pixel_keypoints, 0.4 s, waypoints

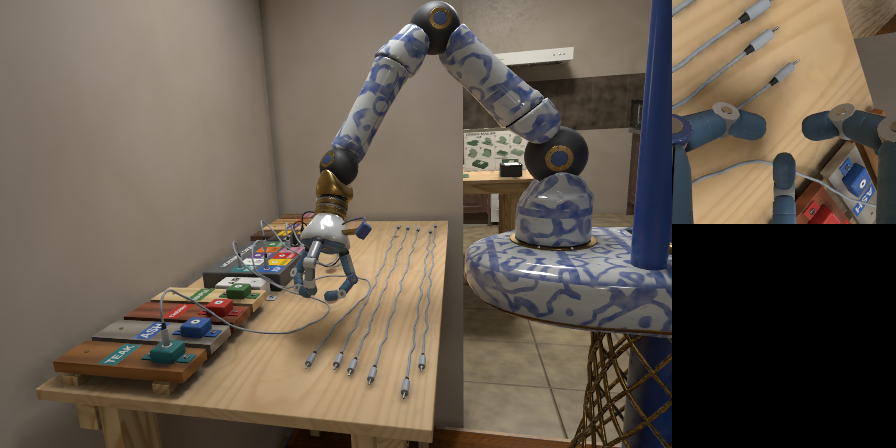R -36 127 814, -17 93 -31, -95 -24 -22, 30, tips 0 -23 133, 20 12 133, -20 12 132. Base. Camera 395, -6 -97 -23

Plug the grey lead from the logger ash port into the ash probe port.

R493569449500678445468671448t500501500i500500500m500500500 B500500500
